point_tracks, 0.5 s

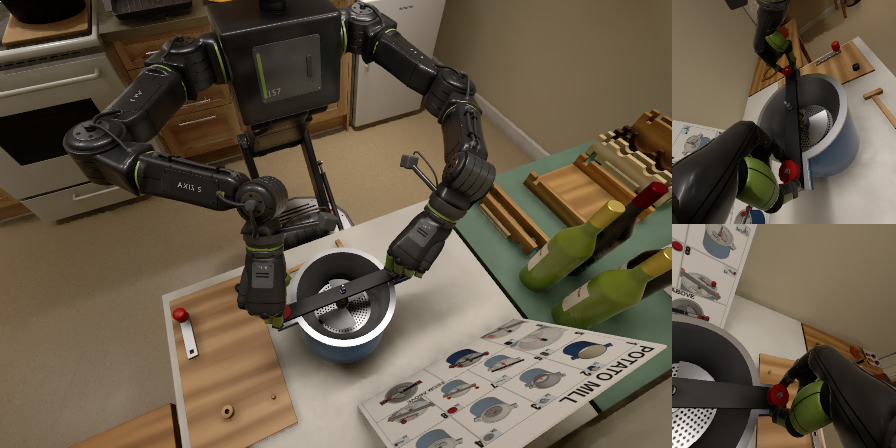R -101 161 599, 1 58 81, -4 81 -58, 12, tips 14 27 124, 15 64 125, 7 45 63, -10 43 56, -22 41 51. L 127 84 653, -1 58 81, 72 -56 41, 12, tips 18 -27 124, 16 -64 125, 7 -45 62, -10 -43 56, -22 -42 51. Base. Camera 759, 0 -58 -81
0: (268.9, 282.4, 0.501)
1: (281.2, 302.5, 0.608)
2: (278.8, 319.4, 0.590)
3: (0.014, 0.027, 0.124)
4: (0.015, 0.064, 0.125)
5: (0.007, 0.045, 0.063)
6: (-0.010, 0.043, 0.056)
7: (-0.022, 0.041, 0.051)
10: (410.4, 231.7, 0.556)
11: (403.7, 260.3, 0.660)
12: (393.3, 270.2, 0.647)
13: (0.018, -0.027, 0.124)
14: (0.016, -0.064, 0.125)
15: (0.007, -0.045, 0.062)
16: (-0.010, -0.043, 0.056)
17: (-0.022, -0.042, 0.051)
base: (0.000, 0.000, 0.000)

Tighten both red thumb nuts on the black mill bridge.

0: (269.0, 282.7, 0.501)
1: (281.9, 299.1, 0.612)
2: (278.3, 323.6, 0.586)
3: (0.015, 0.015, 0.124)
4: (0.015, 0.076, 0.125)
5: (0.007, 0.044, 0.066)
6: (-0.010, 0.042, 0.058)
7: (-0.021, 0.041, 0.052)
10: (410.4, 231.8, 0.556)
11: (406.1, 258.2, 0.663)
12: (391.0, 272.5, 0.644)
13: (0.017, -0.015, 0.124)
14: (0.016, -0.077, 0.125)
15: (0.007, -0.044, 0.065)
16: (-0.010, -0.042, 0.058)
17: (-0.022, -0.041, 0.053)
base: (0.000, 0.000, -0.001)
